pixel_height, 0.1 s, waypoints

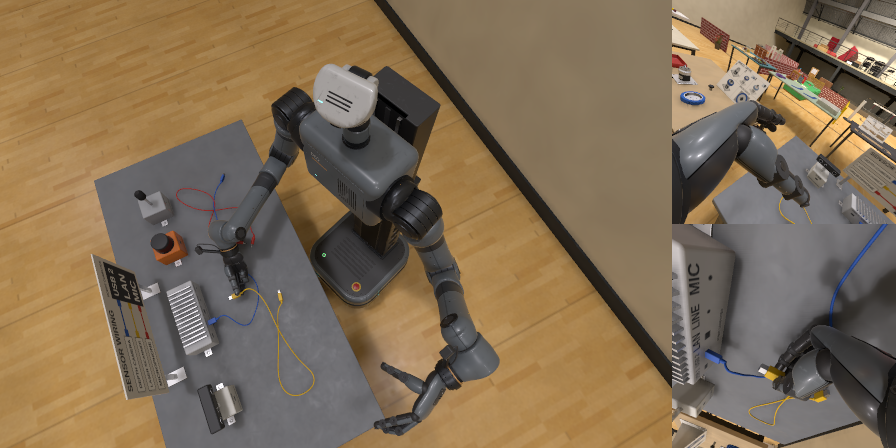R -386 1233 229, 26 13 -96, -2 99 13, 6, tips 17 34 124, 24 58 125, 6 55 125, -14 43 56. L 74 886 -69, -89 44 11, 13 2 99, 96, tips 17 13 122, 29 -106 123, 6 -107 125, -18 -107 121. Base. Camera 1287, -3 93 36, 100 4 0

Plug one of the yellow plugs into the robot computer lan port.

R235291054501500500494t502518494i499489496m500491496r500500500 L383395401 B501500500
